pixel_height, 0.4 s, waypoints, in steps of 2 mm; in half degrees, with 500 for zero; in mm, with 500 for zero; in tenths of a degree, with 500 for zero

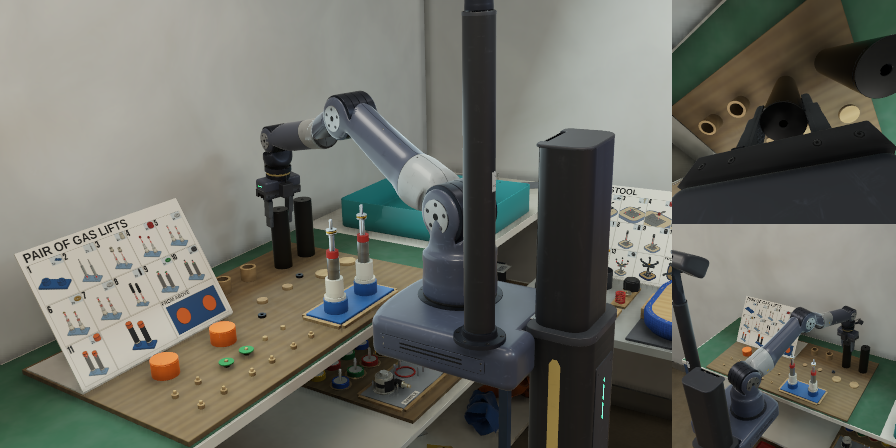R -186 625 1963, -6 99 8, 78 0 63, 49. Base. Camera 1589, -2 31 95, 100 6 0

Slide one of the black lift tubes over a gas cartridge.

R277204504500500500490 B500500500
